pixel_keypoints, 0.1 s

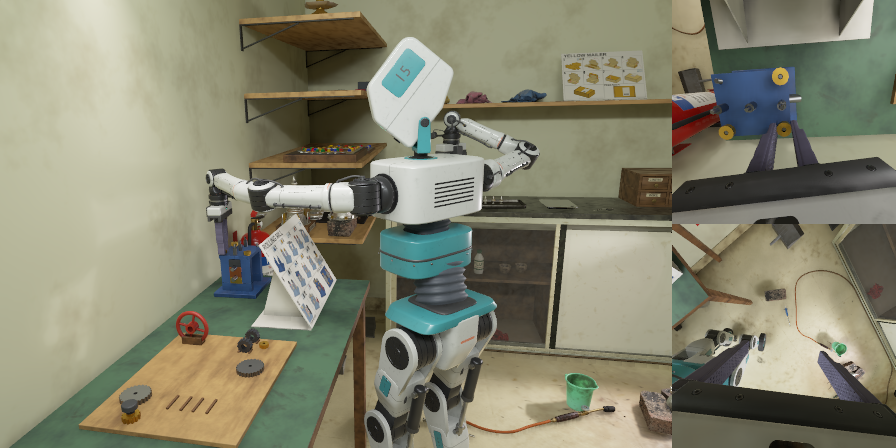R 452 -152 1887, 2 97 24, 81 -16 56, 128. L -403 92 1701, 2 97 24, -10 24 -96, 26. Base. Camera 659, -2 -97 -24

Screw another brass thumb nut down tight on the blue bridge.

R613396500 L384488500385538508389536492 B500500500
